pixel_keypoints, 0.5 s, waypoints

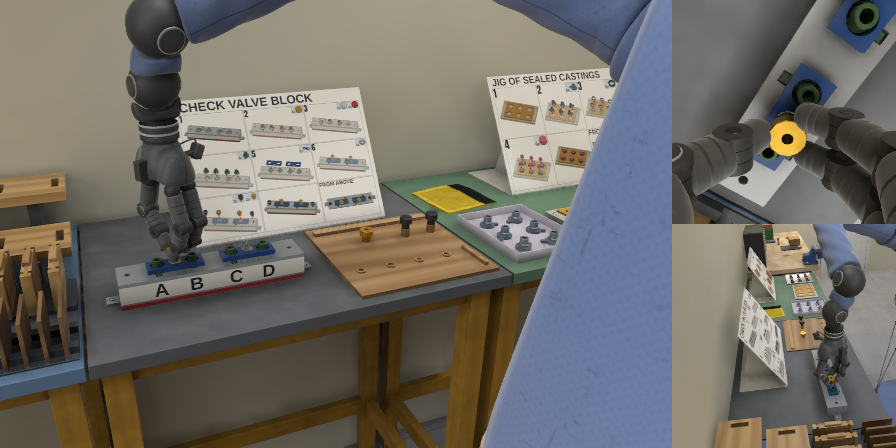R -275 30 1014, -1 91 40, 79 25 -55, 14, tips 0 -19 177, 15 16 177, -15 18 178. Camera 520, 0 -92 -39

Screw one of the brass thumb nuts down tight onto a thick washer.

R329425498339522498335530498t500513495i500495498m500492497
